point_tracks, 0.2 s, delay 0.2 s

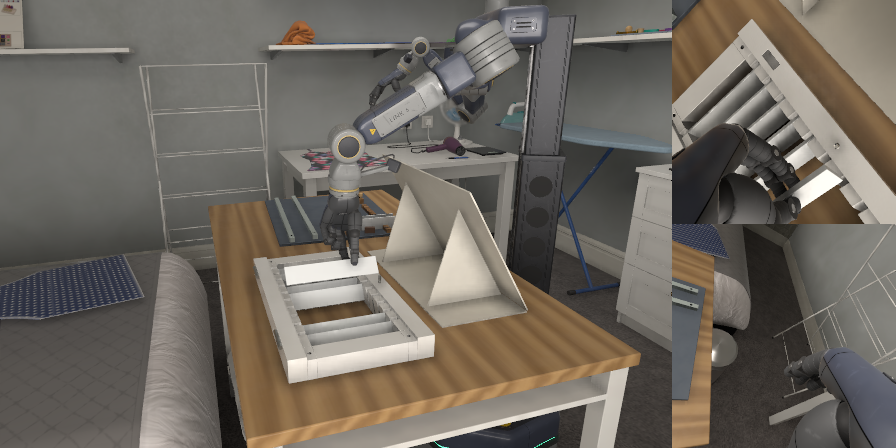R 194 -444 1855, 2 95 31, -96 -7 28, 96, tips 15 -12 123, 21 106 124, 4 106 125, -13 107 122, -28 104 102. L 34 73 1003, 12 96 -24, 22 -26 -94, 2, tips 15 -38 124, 24 -55 125, 6 -55 125, -10 -43 56, -22 -42 51. Base. Camera 490, -2 -95 -31
0: (387.1, 71.7, 1.818)
1: (401.9, 105.2, 1.839)
2: (371.5, 104.9, 1.871)
3: (0.015, -0.012, 0.123)
4: (0.021, 0.106, 0.124)
5: (0.004, 0.106, 0.125)
6: (-0.013, 0.107, 0.122)
7: (-0.028, 0.104, 0.102)
10: (344.3, 202.8, 1.032)
11: (353.2, 257.9, 0.993)
12: (350.6, 260.0, 1.013)
13: (0.015, -0.038, 0.124)
14: (0.024, -0.055, 0.125)
15: (0.006, -0.055, 0.125)
16: (-0.010, -0.043, 0.056)
17: (-0.022, -0.042, 0.051)
base: (0.000, 0.000, 0.000)

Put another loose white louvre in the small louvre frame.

0: (386.9, 71.8, 1.818)
1: (401.7, 105.2, 1.839)
2: (371.3, 105.0, 1.871)
10: (346.9, 220.7, 1.009)
11: (356.7, 277.4, 0.967)
12: (354.2, 279.3, 0.986)
13: (0.016, -0.050, 0.120)
14: (0.023, -0.051, 0.123)
15: (0.006, -0.049, 0.122)
16: (-0.011, -0.043, 0.056)
17: (-0.021, -0.041, 0.051)
